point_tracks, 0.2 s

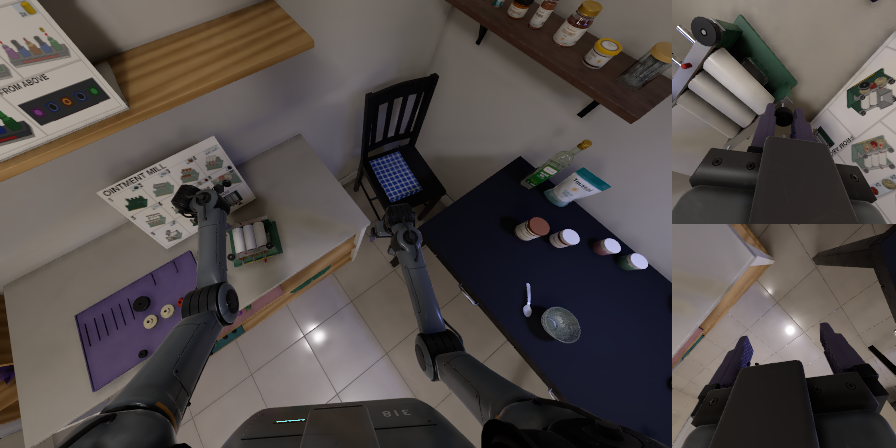R 189 52 863, 0 36 93, 100 -6 2, 94. L -427 3 847, 0 36 93, -83 -52 20, 25. Base. Camera 921, 0 -36 -93
0: (391.3, 225.4, 0.751)
1: (369.3, 237.3, 0.862)
2: (398.7, 235.5, 0.864)
10: (204.7, 210.7, 0.735)
11: (217.7, 220.6, 0.851)
12: (226.2, 226.8, 0.842)
base: (0.000, 0.000, 0.000)

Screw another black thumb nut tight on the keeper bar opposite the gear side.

0: (391.3, 225.4, 0.751)
1: (369.3, 237.2, 0.862)
2: (398.7, 235.5, 0.864)
10: (205.2, 211.0, 0.736)
11: (220.5, 222.6, 0.851)
12: (224.3, 225.4, 0.846)
